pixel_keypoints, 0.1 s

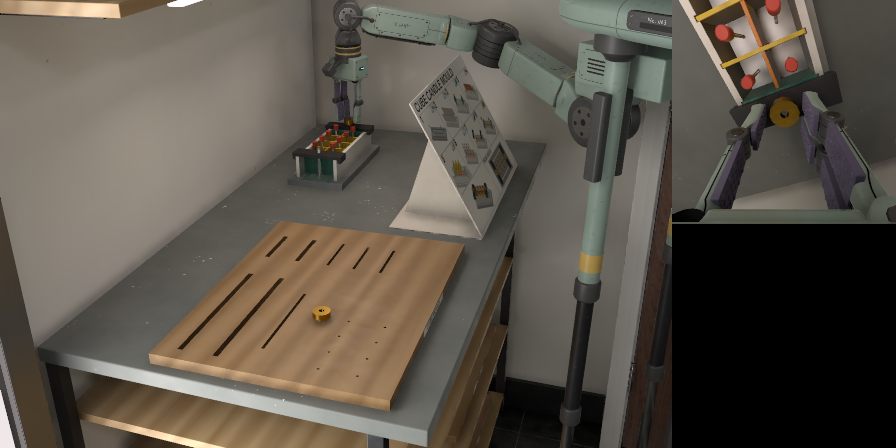R 35 -277 1991, 3 91 42, -74 -26 62, 35. Base. Camera 690, -3 -91 -42

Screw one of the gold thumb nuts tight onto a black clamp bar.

R511264500523335505502334494 B500500500
